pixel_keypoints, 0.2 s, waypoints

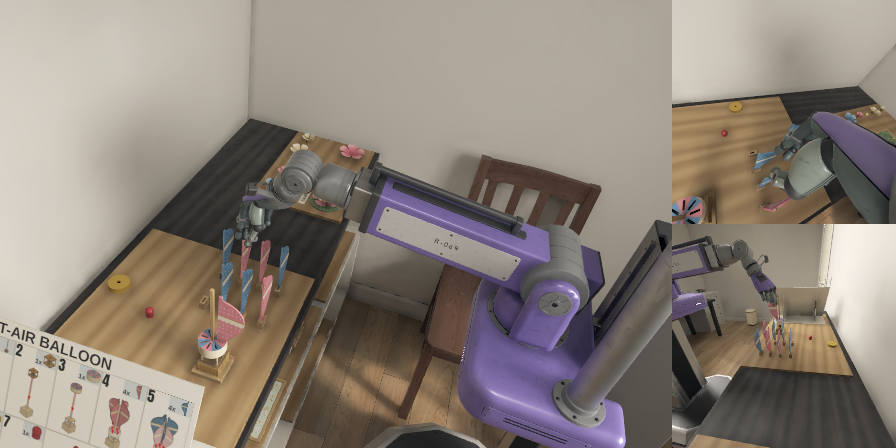R -195 29 1147, -32 89 33, -50 -45 74, 18, tips 15 31 122, 24 64 123, 7 64 123, -8 32 78, -18 32 70. Base. Camera 1026, 13 -77 -63

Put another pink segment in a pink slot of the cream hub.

R430434554422515545411503544t500500500i500500500m500500500r500500499l500500500 B500500500
